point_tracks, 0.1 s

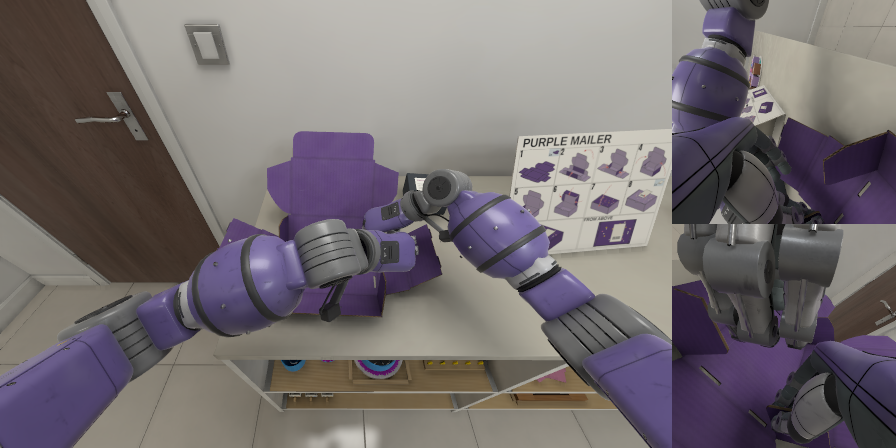R 102 46 610, 0 52 86, -100 -1 1, 0, tips 14 38 124, 22 50 125, 4 51 125, -12 50 121. L 97 62 490, 2 5 100, -100 0 2, 38, tips 15 -21 124, 21 -73 125, 4 -73 125, -13 -74 122. Base. Head 0 46. Camera 523, 0 -70 -72
0: (383.6, 215.6, 0.507)
1: (379.5, 241.6, 0.610)
2: (371.5, 241.5, 0.610)
3: (0.014, 0.038, 0.124)
4: (0.022, 0.050, 0.125)
5: (0.004, 0.051, 0.125)
6: (-0.012, 0.050, 0.121)
10: (397.2, 259.9, 0.371)
11: (368.7, 253.8, 0.491)
12: (397.4, 253.9, 0.490)
13: (0.015, -0.021, 0.124)
14: (0.021, -0.073, 0.125)
15: (0.004, -0.073, 0.125)
16: (-0.013, -0.074, 0.122)
base: (0.000, 0.000, 0.000)
head: (-0.001, 0.799)

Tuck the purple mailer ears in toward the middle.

0: (383.7, 224.7, 0.510)
1: (379.7, 248.3, 0.614)
2: (371.7, 248.2, 0.614)
3: (0.024, 0.068, 0.110)
4: (0.019, 0.034, 0.118)
5: (0.004, 0.047, 0.123)
6: (-0.011, 0.045, 0.119)
10: (375.9, 250.9, 0.352)
11: (349.4, 253.7, 0.471)
12: (383.1, 253.5, 0.470)
13: (0.015, -0.017, 0.124)
14: (0.021, -0.076, 0.125)
15: (0.004, -0.077, 0.125)
16: (-0.013, -0.077, 0.122)
head: (-0.002, 0.799)
